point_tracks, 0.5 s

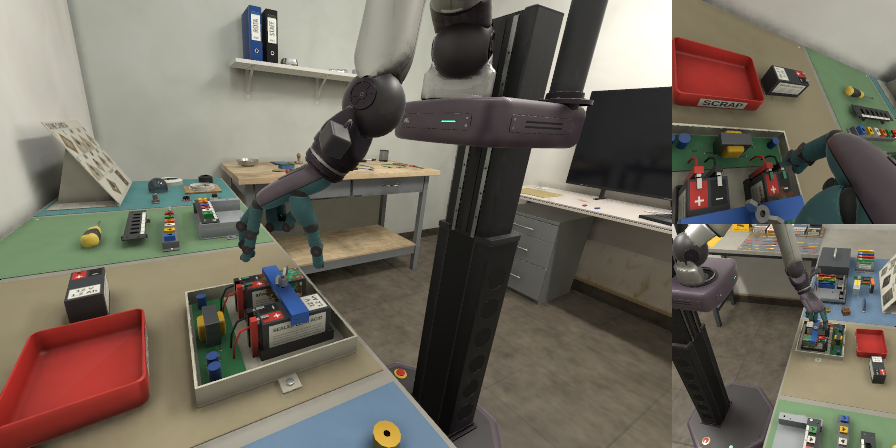R -78 45 434, -5 95 31, -98 -10 15, 92, tips 16 -7 124, 21 100 126, 6 99 126, -10 41 66, -21 39 60. Base. Camera 298, 4 -95 -31
0: (279.6, 170.8, 0.396)
1: (318.5, 258.8, 0.426)
2: (244.2, 250.1, 0.442)
3: (0.016, -0.007, 0.124)
4: (0.021, 0.100, 0.126)
5: (0.006, 0.099, 0.126)
6: (-0.010, 0.041, 0.066)
7: (-0.021, 0.039, 0.060)
base: (0.000, 0.000, 0.000)

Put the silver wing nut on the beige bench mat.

0: (279.7, 173.5, 0.397)
1: (311.1, 260.3, 0.428)
2: (251.2, 253.2, 0.442)
3: (0.015, 0.006, 0.125)
4: (0.024, 0.089, 0.126)
5: (0.006, 0.092, 0.125)
